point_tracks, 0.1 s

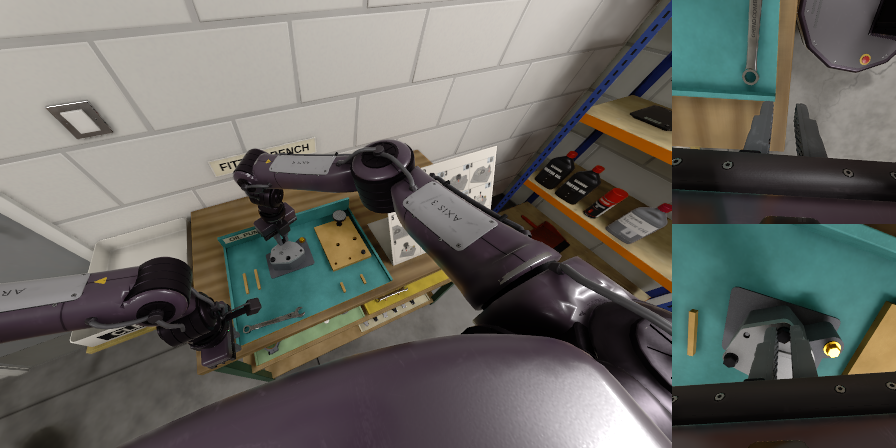R -172 50 717, 0 61 79, 71 -56 43, 11. L -240 280 530, 0 61 79, 37 74 -56, 20. Base. Camera 1489, 0 -61 -79
0: (273.1, 214.7, 0.622)
1: (277.3, 241.5, 0.710)
2: (285.3, 235.6, 0.724)
10: (211.6, 329.4, 0.435)
11: (234.7, 350.0, 0.519)
12: (232.8, 332.5, 0.542)
base: (0.000, 0.000, 0.000)

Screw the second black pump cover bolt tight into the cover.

0: (272.9, 214.5, 0.622)
1: (273.9, 240.6, 0.712)
2: (288.3, 236.3, 0.722)
10: (211.5, 329.3, 0.435)
11: (234.5, 350.0, 0.519)
12: (232.6, 332.5, 0.542)
